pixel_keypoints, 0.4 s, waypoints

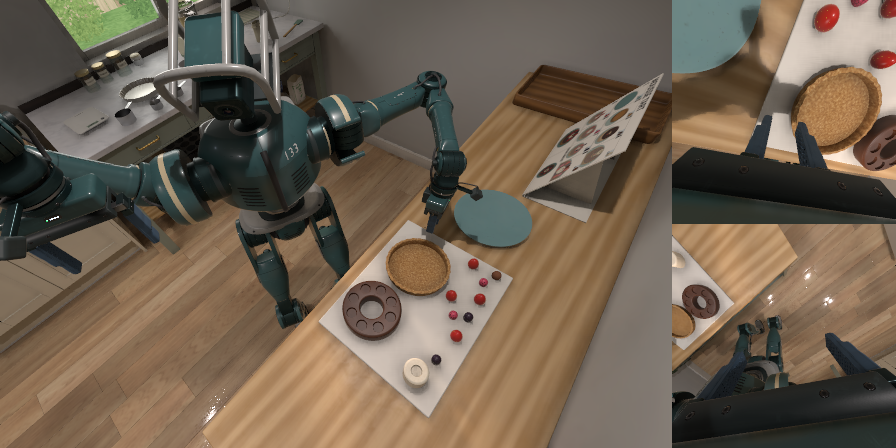R -346 39 475, 11 59 80, -91 38 -16, 110. L 286 1 900, 1 72 69, -52 59 -61, 34. Base. Camera 833, -11 -60 -80

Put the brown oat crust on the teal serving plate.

R212460500 L603468476592524479598507479 B500500500
